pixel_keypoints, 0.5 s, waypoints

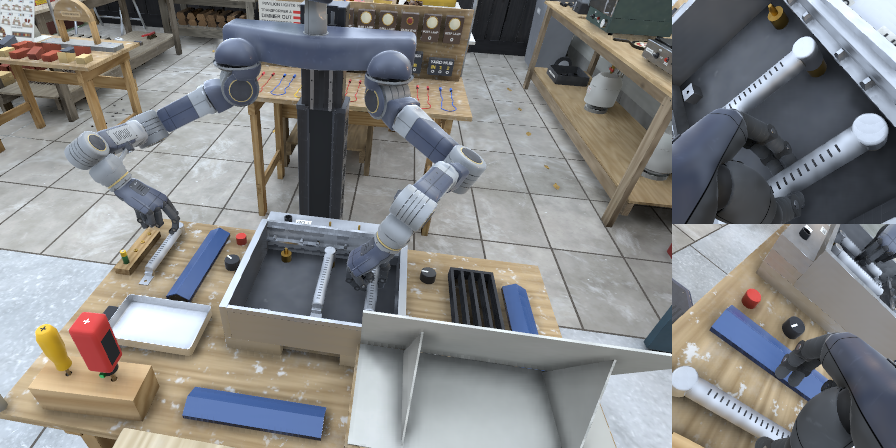R -450 4 1066, -4 79 61, 99 12 -9, 58, tips 15 10 124, 24 83 125, 6 84 126, -10 40 66, -22 39 60. L 81 133 937, 22 79 58, 96 -8 -26, 20, tips 15 -30 124, 24 -65 125, 6 -65 124, -10 -43 56, -22 -42 51. Base. Camera 761, 4 -79 -61

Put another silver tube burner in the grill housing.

R312441501308498501339504500t500500500i500500500m500500500r500500500l500500500 L525526500545587499526588500t500504500i500496500m500496500r500500500l501501501 B501500500
